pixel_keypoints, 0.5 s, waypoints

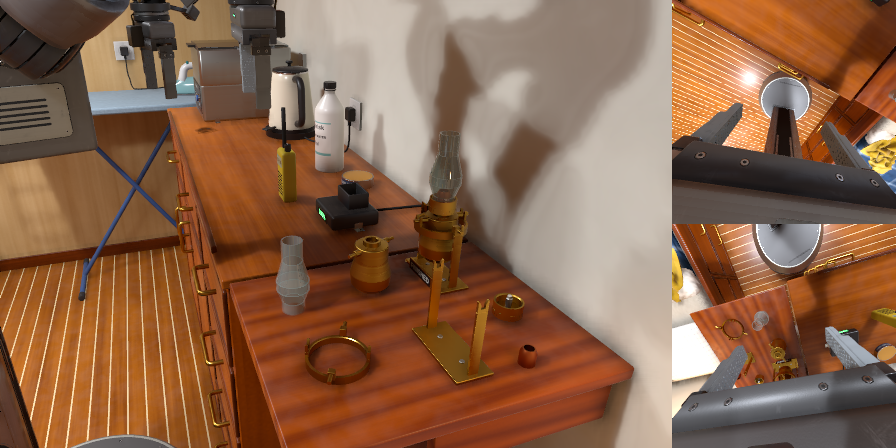R -120 -198 782, -1 90 43, -31 -41 86, 110. L -341 -266 1016, -1 90 43, 56 36 -75, 110. Camera 490, 1 -90 -43

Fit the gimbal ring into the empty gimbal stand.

R456263473442409472472371478 L317196501336303501315287501
